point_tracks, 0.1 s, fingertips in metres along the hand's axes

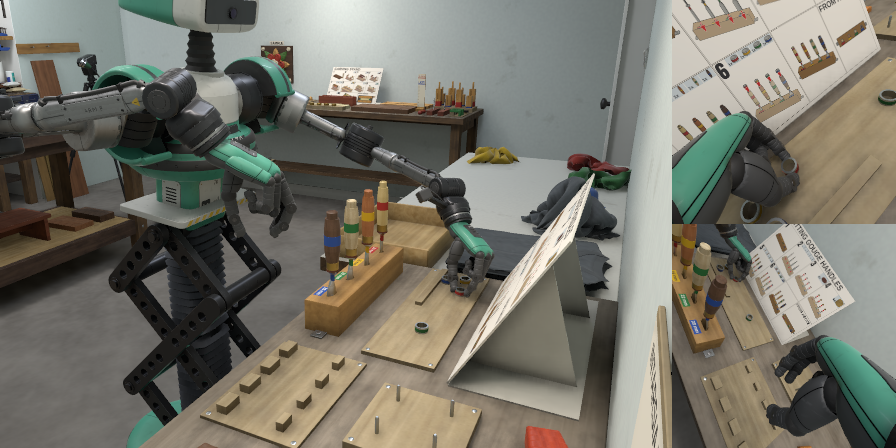R -115 4 839, 0 95 32, 99 -5 13, 34, tips 15 22 125, 24 71 126, 6 71 126, -10 41 66, -21 39 59. L 259 133 1180, -23 97 7, -68 -21 70, 7, tips 16 -31 124, 15 -62 125, 7 -44 65, -10 -42 57, -22 -42 52. Base. Camera 524, 0 -95 -32
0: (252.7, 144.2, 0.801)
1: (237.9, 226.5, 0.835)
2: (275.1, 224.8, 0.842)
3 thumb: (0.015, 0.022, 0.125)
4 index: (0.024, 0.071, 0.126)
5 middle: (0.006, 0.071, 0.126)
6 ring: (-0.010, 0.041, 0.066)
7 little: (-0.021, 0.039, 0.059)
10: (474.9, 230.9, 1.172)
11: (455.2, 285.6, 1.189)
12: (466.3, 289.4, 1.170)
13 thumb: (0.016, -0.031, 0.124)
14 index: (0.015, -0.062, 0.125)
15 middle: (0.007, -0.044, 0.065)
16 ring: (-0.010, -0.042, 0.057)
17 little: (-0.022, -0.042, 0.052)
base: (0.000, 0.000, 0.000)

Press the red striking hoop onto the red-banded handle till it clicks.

0: (252.9, 144.4, 0.801)
1: (238.1, 226.7, 0.835)
2: (275.3, 225.0, 0.842)
10: (474.9, 231.5, 1.172)
11: (456.7, 286.7, 1.187)
12: (464.8, 289.5, 1.173)
13 thumb: (0.016, -0.035, 0.123)
14 index: (0.015, -0.059, 0.124)
17 little: (-0.021, -0.041, 0.053)
